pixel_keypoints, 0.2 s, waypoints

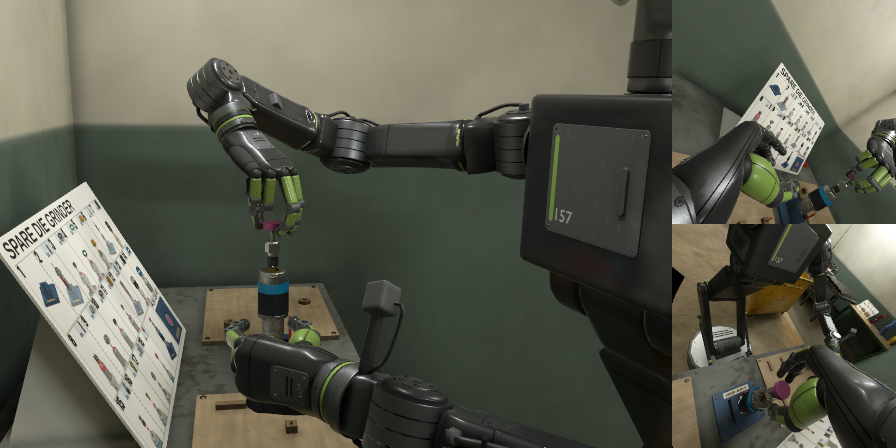R -92 -1 924, -1 98 21, 76 15 -64, 38, tips 15 19 124, 24 72 125, 6 72 125, -9 40 59, -22 40 54. L -73 112 694, -15 -21 97, 99 -1 15, 25, tips 15 -19 124, 15 -74 125, 7 -43 74, -10 -40 66, -21 -39 59. Base. Camera 415, 2 -98 -20

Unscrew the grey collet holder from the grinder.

R435375500422494502450503497t500501500i500501500m501501500r499500504l500498503 L439721499451649499414651500t500501500i500499500m500500500r500500500l500500500 B500500500
